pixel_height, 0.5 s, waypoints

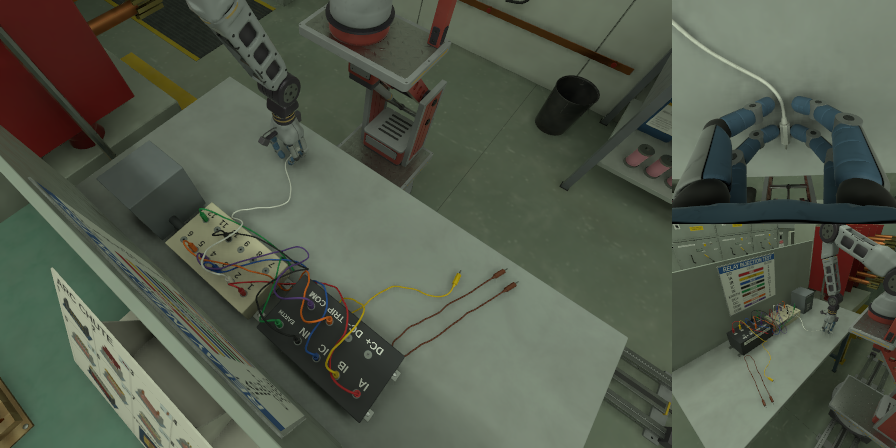R -127 817 650, 0 100 -1, -75 1 66, 18, tips 18 -17 145, 18 16 145, -18 15 145, -18 -14 145. Base. Camera 830, 1 89 45, 100 -1 0

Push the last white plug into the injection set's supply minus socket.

R290156000500500500484t500503501i500497502m500498501r500503502 B500500500
